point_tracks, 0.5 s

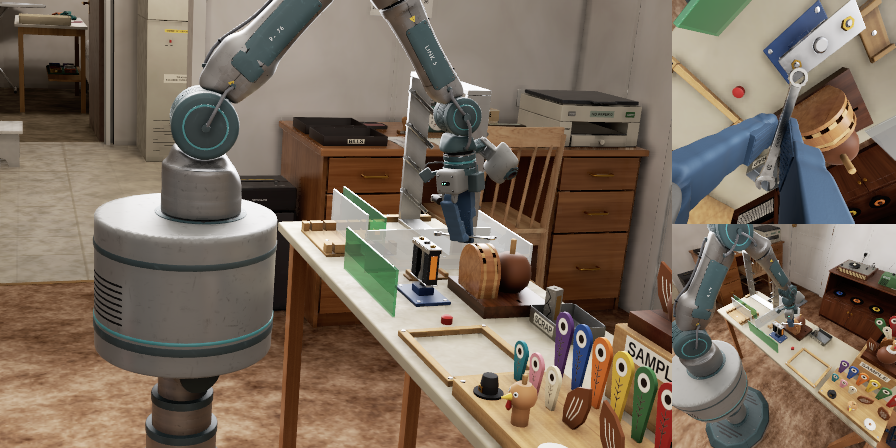R 259 27 1866, 9 96 25, 59 -25 76, 9. Base. Camera 658, 7 -96 -26
0: (460.0, 178.4, 1.836)
1: (459.8, 238.4, 1.855)
2: (466.9, 234.6, 1.877)
base: (0.000, 0.000, 0.000)

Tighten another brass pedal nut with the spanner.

0: (460.5, 187.5, 1.835)
1: (461.7, 247.2, 1.853)
2: (467.7, 244.7, 1.867)
